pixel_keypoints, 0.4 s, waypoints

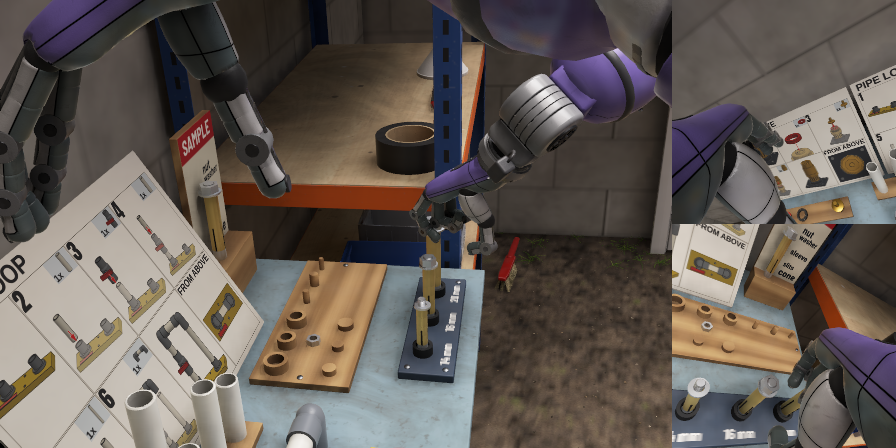R 152 33 971, 7 89 45, -75 -25 61, 27, tips 16 17 107, 17 74 108, 6 43 74, -10 40 66. L -91 -19 378, 7 89 45, 99 -10 3, 96, tips 15 12 123, 21 -106 124, 4 -106 125, -13 -107 122. Base. Camera 597, -7 -89 -45

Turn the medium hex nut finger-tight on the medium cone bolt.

R590428518604558519581546514t500507499i500493500m500500500r500500500 L269104500
